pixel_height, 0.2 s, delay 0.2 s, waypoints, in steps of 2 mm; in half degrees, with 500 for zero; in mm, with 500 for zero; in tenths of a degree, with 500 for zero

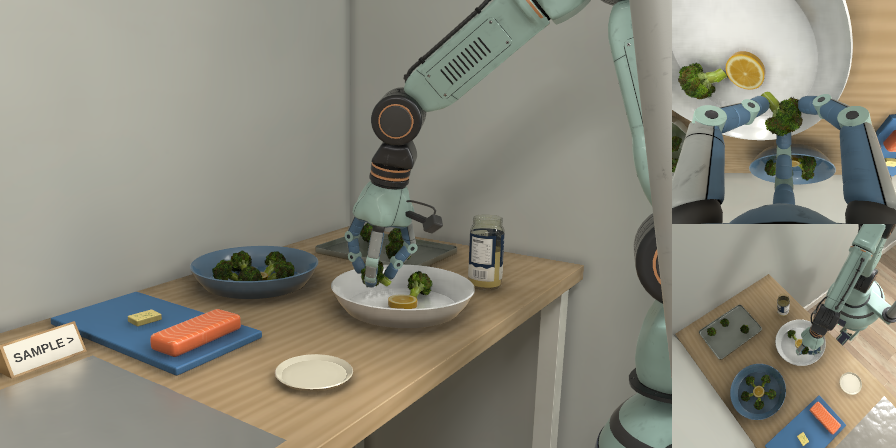R 58 316 1027, -13 98 16, -94 -7 -32, 36, tips 0 -27 147, 22 13 147, -23 13 147. Base. Camera 1238, 0 23 97, 100 1 0

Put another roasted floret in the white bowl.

R370289444499496500486t500503499i497498498m504497499 B500500500
